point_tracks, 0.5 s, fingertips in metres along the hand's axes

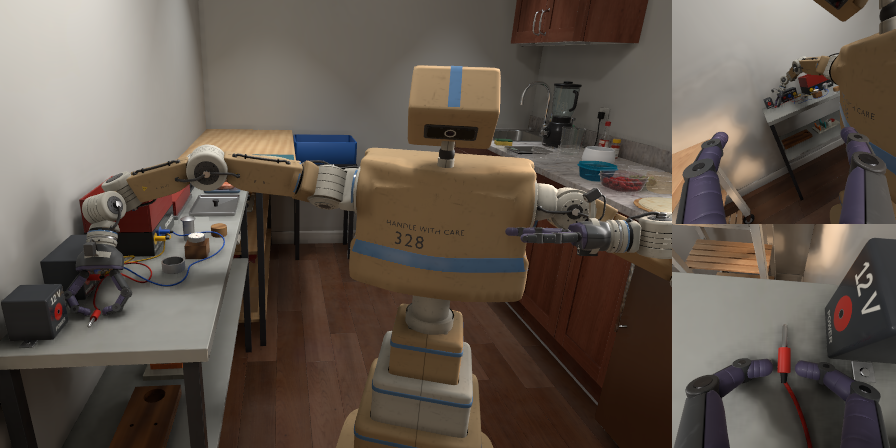R -492 190 977, 7 96 -29, -99 2 -15, 22, tips 0 -20 130, 0 19 131. L 346 20 892, -98 -1 17, 17 -6 98, 126, tips 0 75 146, 0 -74 147. Base. Camera 525, 3 -94 -34
0: (99.6, 258.3, 1.011)
1: (106.1, 314.9, 0.980)
2: (84.3, 316.0, 0.974)
3 thumb: (0.000, -0.020, 0.130)
4 index: (0.000, 0.019, 0.131)
10: (588.4, 234.9, 0.871)
11: (511.9, 230.7, 0.964)
12: (528.3, 237.3, 0.820)
13 thumb: (0.000, 0.075, 0.146)
14 index: (0.000, -0.074, 0.147)
base: (0.000, 0.000, 0.000)

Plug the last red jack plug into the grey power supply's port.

0: (99.2, 258.9, 1.011)
1: (103.5, 315.6, 0.979)
2: (86.2, 316.5, 0.974)
3 thumb: (0.000, -0.016, 0.130)
4 index: (0.000, 0.014, 0.131)
10: (588.4, 235.0, 0.871)
11: (512.0, 230.8, 0.964)
12: (528.3, 237.4, 0.820)
